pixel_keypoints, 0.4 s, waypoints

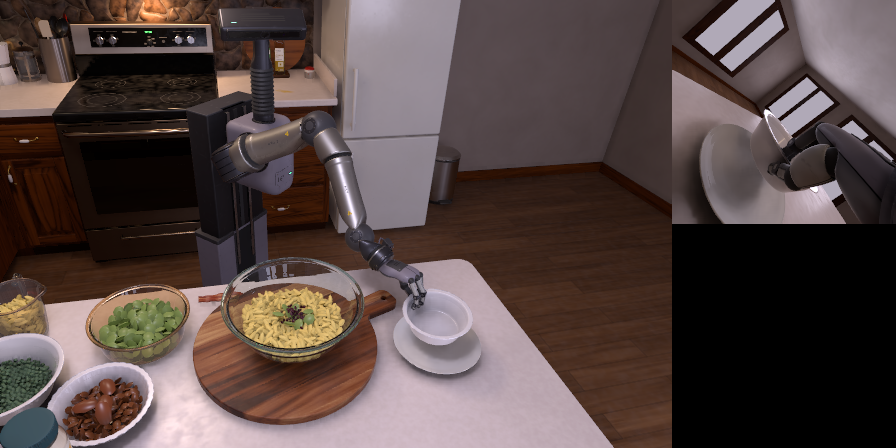R 189 179 1123, 34 92 19, 68 -10 -73, 0, tips 13 33 104, 18 42 106, 7 41 105, -10 41 101. Camera 827, 4 -85 -53

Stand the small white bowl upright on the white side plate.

R566570526578638524584640524t499534479i497473484m497491495r501496498
